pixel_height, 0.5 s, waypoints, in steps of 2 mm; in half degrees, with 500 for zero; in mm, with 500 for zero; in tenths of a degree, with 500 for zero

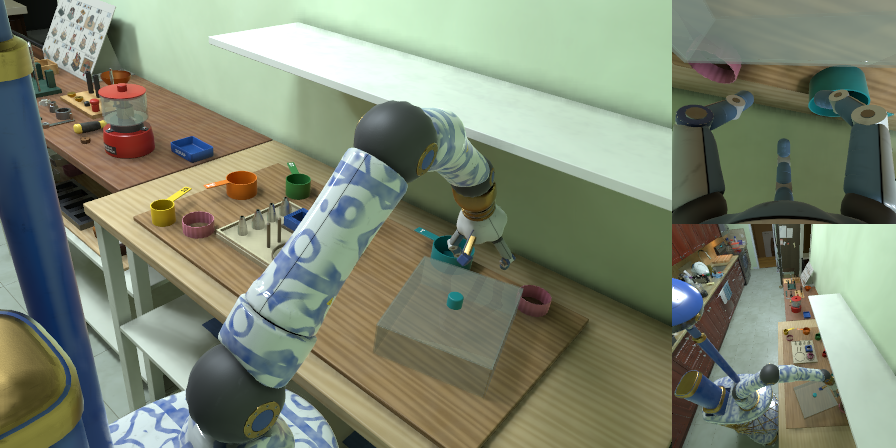R 345 618 942, 37 84 40, -53 -16 83, 77, tips 0 -47 146, 40 23 146, -41 23 146. Base. Camera 1585, 3 52 85, 100 -6 0

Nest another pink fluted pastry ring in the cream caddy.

R538282466498523517501t500500500i500500500m500500500 B500500500
